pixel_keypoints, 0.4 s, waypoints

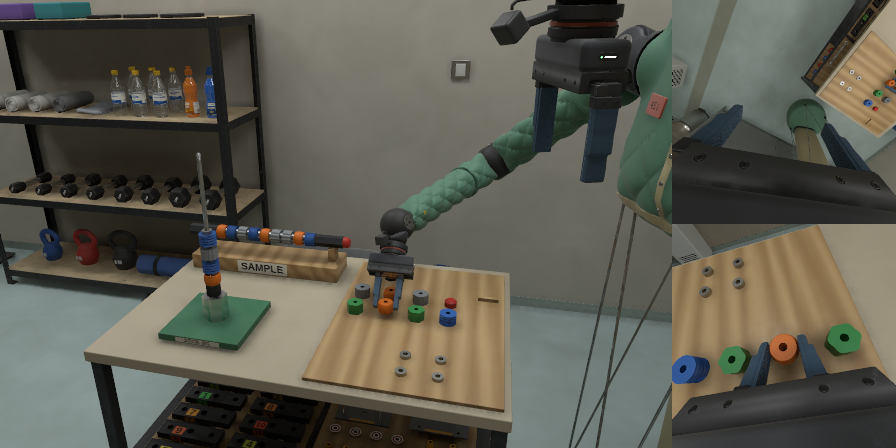R 121 192 1353, -17 91 -37, -96 -8 25, 38. L 248 -75 604, 2 93 37, -7 -37 93, 110. Base. Camera 1503, -2 -93 -37

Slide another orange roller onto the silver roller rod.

R523478475521547475503544476 L742221500 B500500500
